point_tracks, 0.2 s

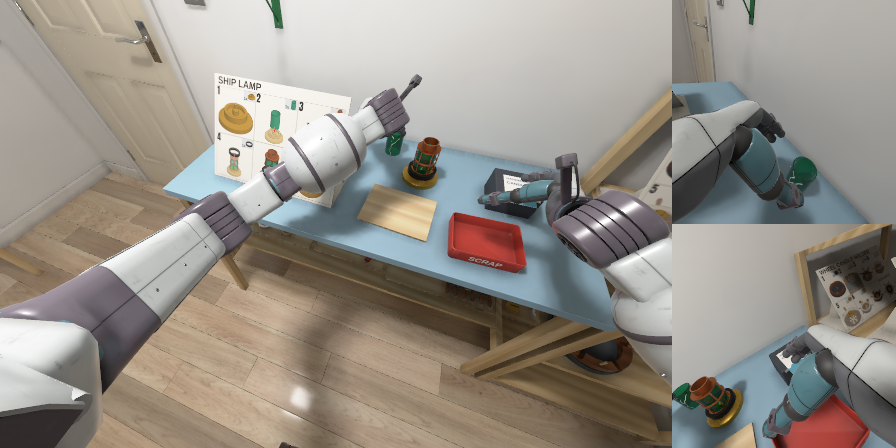R 394 -75 579, -31 -12 94, 91 -32 26, 111, tips 21 -8 153, 33 124 155, 9 124 155. L 160 -317 810, 52 6 85, 69 57 -46, 97, tips 21 1 153, 29 -116 155, 6 -117 155. Base. Camera 569, 0 -62 -78
0: (570.9, 189.5, 0.466)
1: (486.6, 198.4, 0.562)
2: (529.2, 181.7, 0.596)
3: (0.021, -0.008, 0.153)
4: (0.033, 0.124, 0.155)
5: (0.009, 0.124, 0.155)
10: (370.2, 106.4, 0.708)
11: (400.2, 130.7, 0.783)
12: (371.6, 116.4, 0.837)
13: (0.021, 0.001, 0.153)
14: (0.029, -0.116, 0.155)
15: (0.006, -0.117, 0.155)
base: (0.000, 0.000, 0.000)

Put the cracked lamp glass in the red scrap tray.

0: (615.2, 199.2, 0.423)
1: (515.2, 208.8, 0.514)
2: (555.4, 187.4, 0.554)
4: (0.034, 0.123, 0.155)
10: (368.4, 116.5, 0.726)
11: (399.2, 136.3, 0.800)
12: (370.8, 122.1, 0.853)
13: (0.021, 0.000, 0.154)
